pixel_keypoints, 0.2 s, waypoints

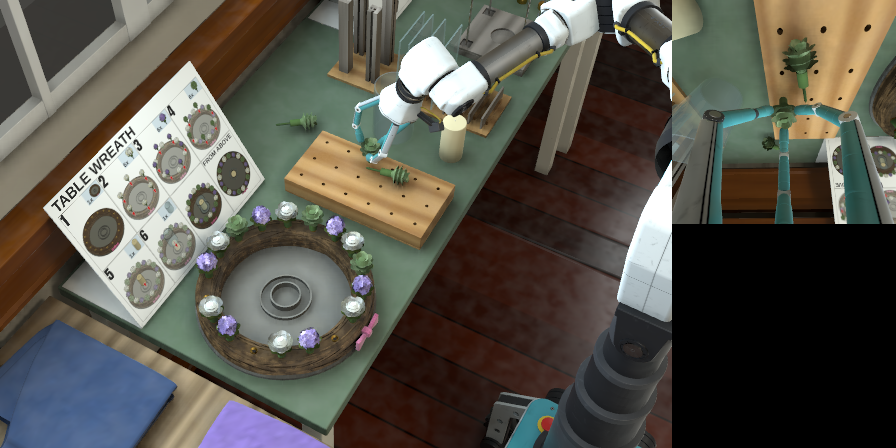R 71 -160 1860, -32 42 85, -85 27 -45, 35, tips 0 -25 199, 21 12 200, -19 11 199. Base. Camera 2229, -1 -62 -78

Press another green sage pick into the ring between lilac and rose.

R555336500542378498525384501t500512497i485491495m515491495
